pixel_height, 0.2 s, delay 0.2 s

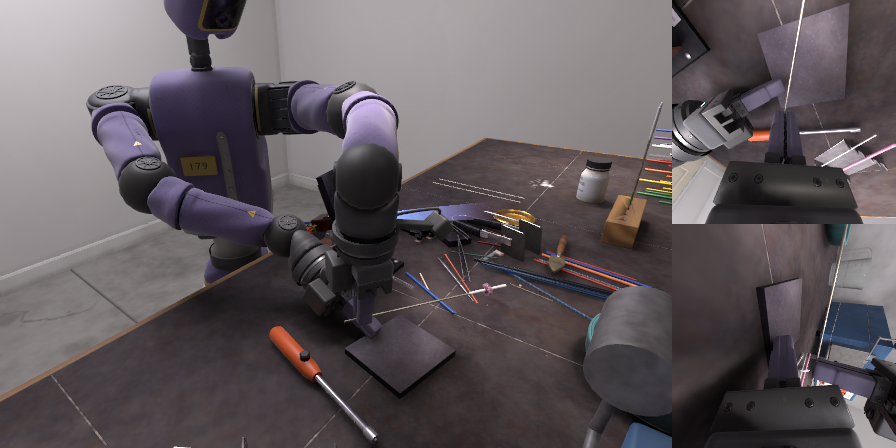R 36 347 418, 65 45 -61, 35 -89 -28, 0. L 24 303 393, -2 99 12, 29 12 -95, 1. Camera 370, -1 43 90, 100 3 0

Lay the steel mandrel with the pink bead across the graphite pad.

R369326022500500501500 L335317054508532501499
